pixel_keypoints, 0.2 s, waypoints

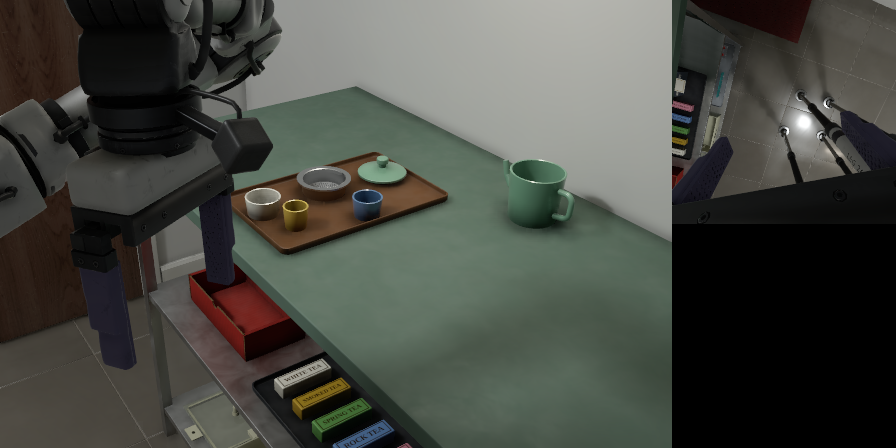R -115 57 536, 3 91 41, -42 38 -82, 110. Base. Camera 628, 1 -87 -50

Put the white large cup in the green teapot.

R320377505390559504282689504 B534500500
